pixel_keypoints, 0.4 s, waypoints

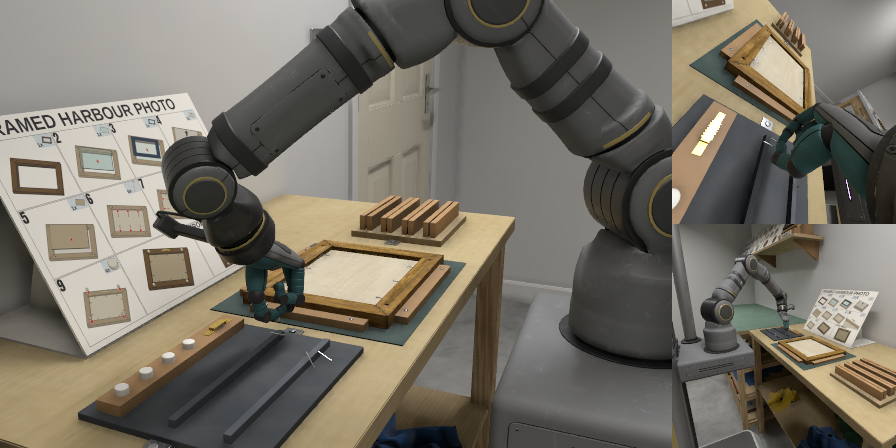R -67 112 761, 1 96 27, 67 -21 71, 0, tips 15 34 90, 16 44 91, 6 37 55. Base. Camera 352, 0 -96 -27

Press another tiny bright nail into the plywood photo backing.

R489453658483585656498582644t501503498i500497498m500500500 B500500500
